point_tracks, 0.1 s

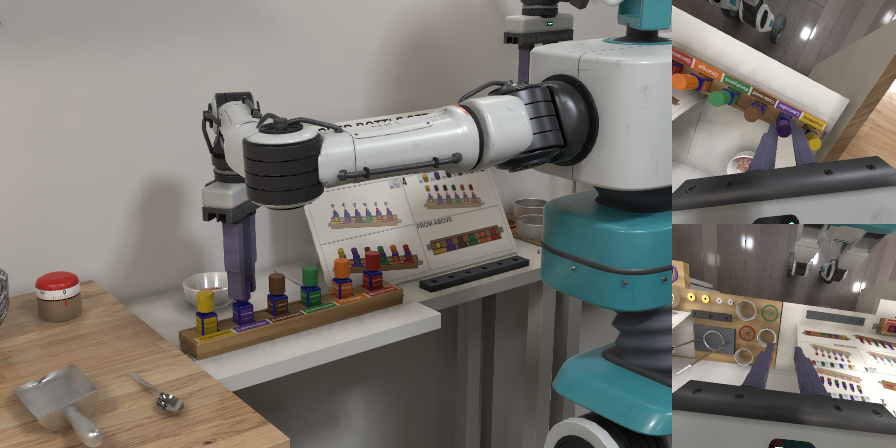R 368 -216 1703, 2 96 29, -84 17 -52, 38. L -139 93 1370, 1 96 29, -36 28 -89, 23. Base. Camera 554, -2 -96 -29
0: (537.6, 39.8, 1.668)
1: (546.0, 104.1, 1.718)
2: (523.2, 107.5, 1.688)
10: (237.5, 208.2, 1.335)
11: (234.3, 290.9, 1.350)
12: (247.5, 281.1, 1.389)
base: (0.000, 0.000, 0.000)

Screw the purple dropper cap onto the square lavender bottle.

0: (537.7, 39.9, 1.668)
1: (546.1, 104.2, 1.718)
2: (523.3, 107.6, 1.688)
10: (237.3, 208.1, 1.335)
11: (236.0, 287.7, 1.363)
12: (245.9, 283.9, 1.377)
